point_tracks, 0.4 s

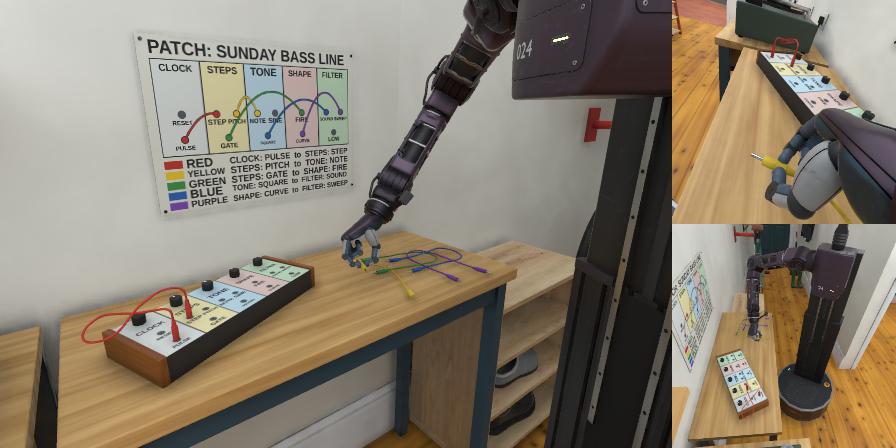R 51 91 770, 9 99 -12, -98 7 -17, 1, tips 15 27 90, 16 44 92, 5 38 53, -8 36 47, -18 35 42. Base. Camera 378, -2 -96 -28
0: (354.5, 209.9, 0.785)
1: (365.0, 267.2, 0.772)
2: (355.0, 268.1, 0.768)
3: (0.015, 0.027, 0.090)
4: (0.016, 0.044, 0.092)
5: (0.005, 0.038, 0.053)
6: (-0.008, 0.036, 0.047)
7: (-0.018, 0.035, 0.042)
base: (0.000, 0.000, 0.000)

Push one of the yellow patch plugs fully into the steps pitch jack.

0: (330.6, 196.0, 0.716)
1: (338.5, 256.1, 0.742)
2: (329.2, 257.7, 0.734)
3: (0.015, 0.033, 0.087)
4: (0.017, 0.038, 0.088)
6: (-0.009, 0.035, 0.047)
